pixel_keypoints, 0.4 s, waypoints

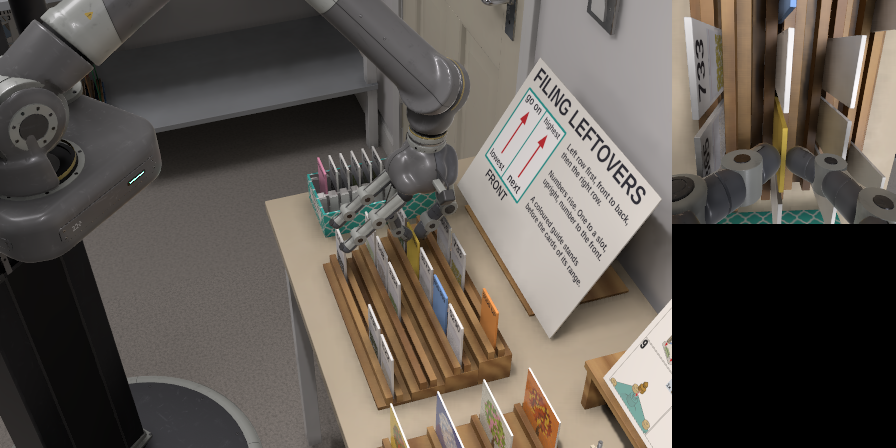R 129 8 1520, -6 76 65, -96 14 -24, 3, tips 0 -15 176, 30 125 157, 0 11 178, -30 125 157. Base. Camera 1946, -5 -74 -67

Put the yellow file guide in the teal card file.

R584410494581496494571498494t500507497i500496504m500488495r500496504 B500500500
